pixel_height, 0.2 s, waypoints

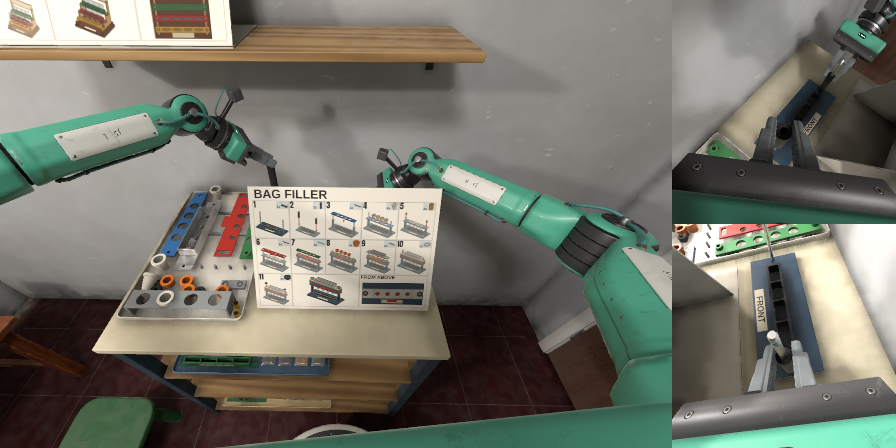R 79 532 589, -71 70 4, 5 -1 100, 19. L -170 382 595, 62 70 35, 48 0 -88, 18. Base. Camera 628, 0 72 69, 100 0 0

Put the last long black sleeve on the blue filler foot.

R362204095500500500481 L269162237500500500482 B500500500
